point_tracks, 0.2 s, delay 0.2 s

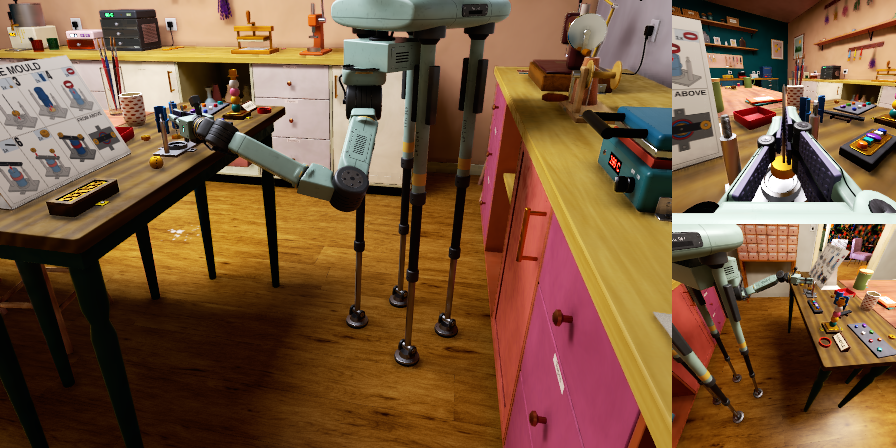R -477 -315 1399, -72 -33 62, 70 -31 64, 3. Base. Camera 1285, -1 -90 -43
0: (196.0, 125.0, 1.325)
1: (170.9, 117.5, 1.391)
2: (177.9, 116.2, 1.406)
base: (0.000, 0.000, 0.000)

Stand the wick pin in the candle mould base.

0: (194.7, 125.1, 1.330)
1: (170.1, 117.5, 1.398)
2: (176.3, 116.4, 1.411)
